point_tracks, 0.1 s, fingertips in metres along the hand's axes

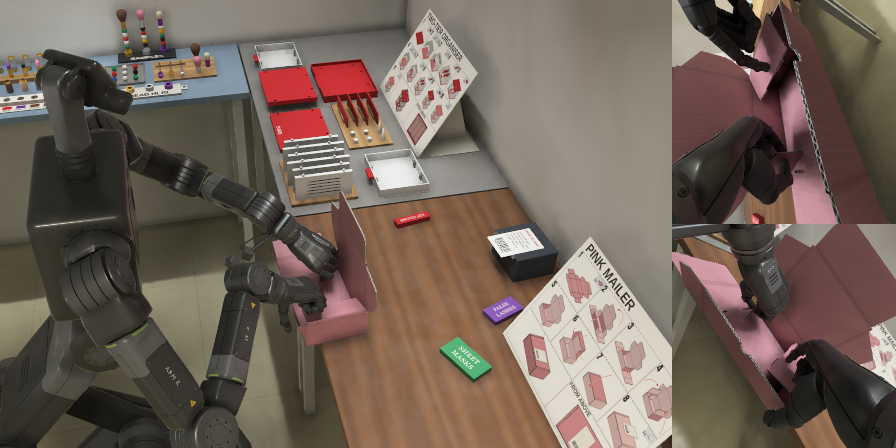R -67 200 1657, 18 77 62, 77 -50 40, 55, tips 15 0 124, 15 96 124, 6 43 75, -10 40 66, -21 39 59. L -22 115 1816, 41 41 81, -64 -50 58, 0, tips 16 -36 106, 19 -50 108, 6 -45 62, -10 -43 56, -22 -42 51. Base. Camera 2088, 1 -76 -65
0: (292.8, 274.8, 1.583)
1: (290.8, 324.1, 1.642)
2: (317.7, 305.4, 1.672)
3 thumb: (0.015, 0.000, 0.124)
4 index: (0.015, 0.096, 0.124)
5 middle: (0.006, 0.043, 0.075)
6 ring: (-0.010, 0.040, 0.066)
7 little: (-0.021, 0.039, 0.059)
10: (303.6, 251.8, 1.718)
11: (323.3, 268.7, 1.821)
12: (328.7, 273.1, 1.810)
13 thumb: (0.016, -0.036, 0.106)
14 index: (0.019, -0.050, 0.108)
15 middle: (0.006, -0.045, 0.062)
16 ring: (-0.010, -0.043, 0.056)
17 little: (-0.022, -0.042, 0.051)
base: (0.000, 0.000, 0.000)

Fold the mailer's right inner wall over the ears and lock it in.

0: (293.2, 274.8, 1.584)
1: (291.8, 323.8, 1.643)
2: (317.5, 305.9, 1.672)
3 thumb: (0.015, 0.004, 0.124)
4 index: (0.014, 0.095, 0.125)
6 ring: (-0.010, 0.040, 0.067)
10: (304.3, 254.3, 1.726)
11: (323.4, 271.0, 1.830)
12: (328.7, 275.5, 1.818)
13 thumb: (0.020, -0.056, 0.094)
14 index: (0.023, -0.034, 0.095)
15 middle: (0.006, -0.045, 0.063)
17 little: (-0.021, -0.042, 0.051)
